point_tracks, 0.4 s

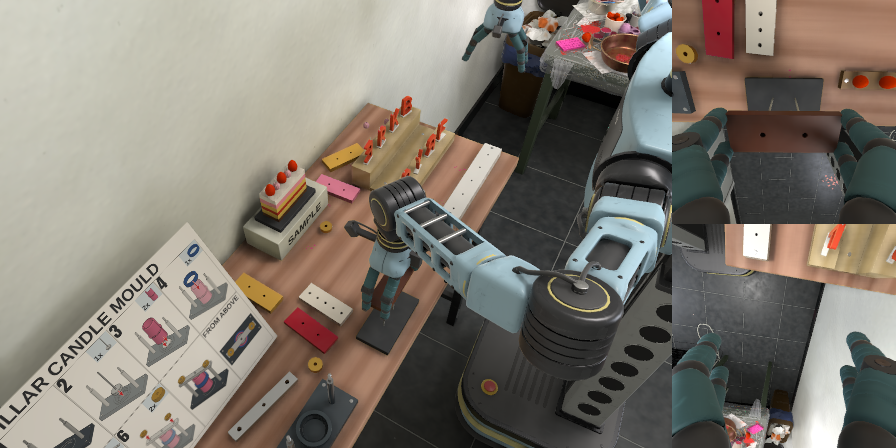R 377 -395 1302, 3 63 78, -92 -28 26, 112, tips 19 -66 131, 19 66 131, -19 66 131, -19 -66 131. L 100 108 989, 3 63 78, 52 -68 52, 101, tips 19 58 131, 19 -59 131, -19 -59 131, -19 58 131. Base. Camera 974, -3 -63 -78
0: (505.0, 8.8, 1.209)
1: (522.6, 61.6, 1.285)
2: (467.0, 50.6, 1.319)
3: (0.019, -0.066, 0.131)
4: (0.019, 0.066, 0.131)
5: (-0.019, 0.066, 0.131)
6: (-0.019, -0.066, 0.131)
10: (393.7, 243.1, 0.896)
11: (405.5, 259.1, 1.021)
12: (374.1, 308.5, 0.958)
13: (0.019, 0.058, 0.131)
14: (0.019, -0.059, 0.131)
15: (-0.019, -0.059, 0.131)
16: (-0.019, 0.058, 0.131)
base: (0.000, 0.000, 0.000)

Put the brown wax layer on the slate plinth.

0: (505.0, 8.9, 1.209)
1: (522.6, 61.7, 1.285)
2: (467.0, 50.6, 1.319)
10: (393.9, 246.7, 0.903)
11: (403.9, 265.2, 1.024)
12: (376.6, 308.5, 0.968)
13: (0.019, 0.047, 0.133)
14: (0.019, -0.039, 0.134)
15: (-0.019, -0.040, 0.134)
16: (-0.019, 0.041, 0.134)
